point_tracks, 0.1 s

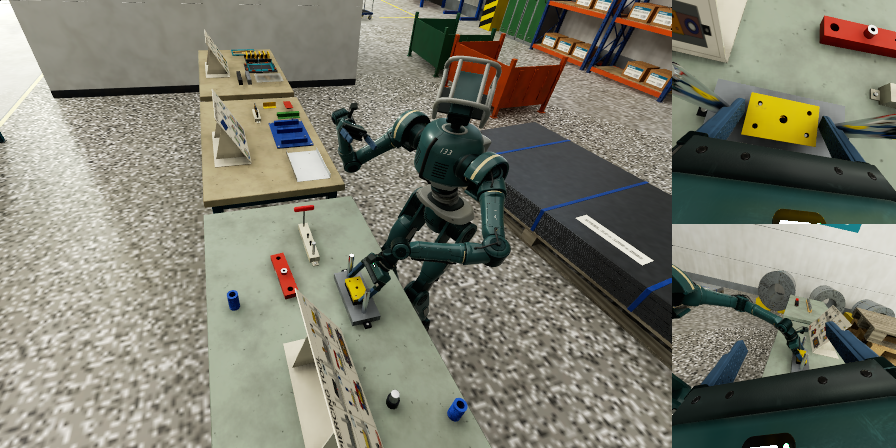R 99 -307 1339, 39 67 -64, -80 -10 -59, 110. L 74 219 1235, -67 67 33, -28 -63 72, 104. Base. Camera 1024, 6 -76 -65
0: (348.2, 126.6, 1.416)
1: (373.8, 146.1, 1.378)
2: (347.7, 138.1, 1.301)
10: (380.4, 264.1, 1.196)
11: (350.5, 272.7, 1.279)
12: (362.1, 299.7, 1.190)
base: (0.000, 0.000, 0.000)

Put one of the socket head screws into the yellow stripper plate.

0: (348.2, 126.6, 1.416)
1: (373.8, 146.0, 1.377)
2: (347.7, 138.0, 1.301)
10: (381.4, 262.7, 1.193)
11: (351.0, 270.7, 1.279)
12: (363.3, 299.1, 1.185)
